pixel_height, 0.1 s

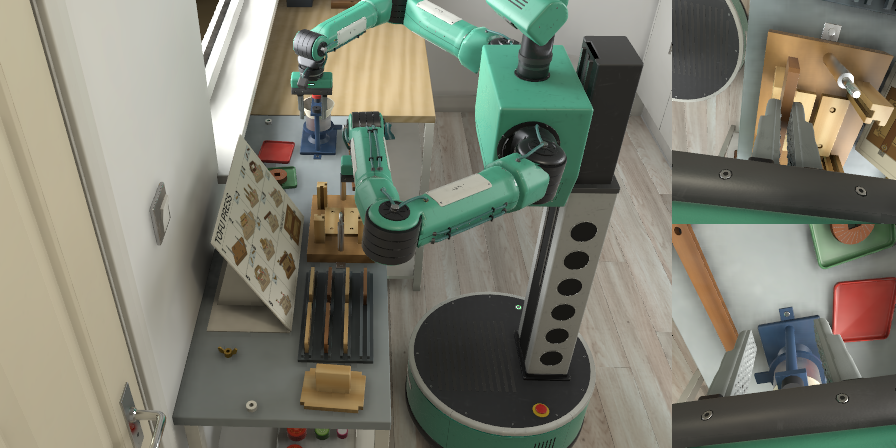R -76 1038 1791, 0 100 0, -100 0 4, 50. L 58 1059 1405, 0 100 0, -100 0 3, 7. Base. Camera 1219, -1 63 78, 100 1 0

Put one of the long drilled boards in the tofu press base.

R312113180500500500500 L363189160501500500493 B500500500
